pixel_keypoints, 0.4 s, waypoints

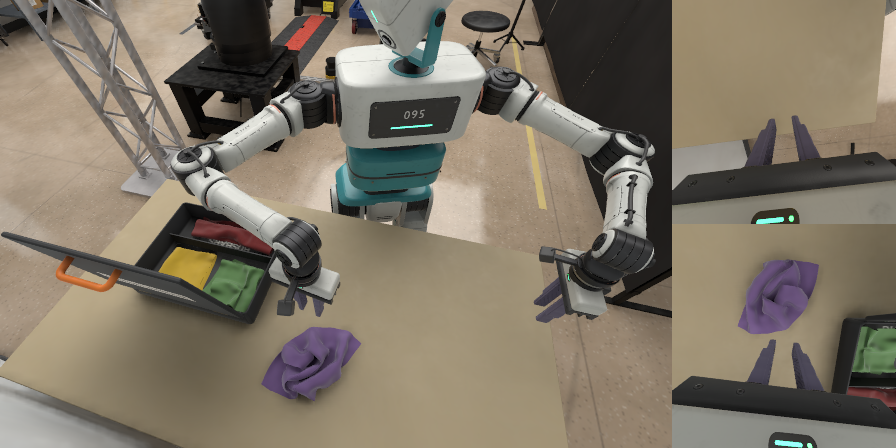R -57 190 689, 2 61 79, -92 -29 25, 31. L 490 204 712, 3 61 79, 27 -77 58, 30. Base. Camera 780, -2 -61 -79

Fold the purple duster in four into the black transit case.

R478594498491635496473622500 L734593500 B500500500
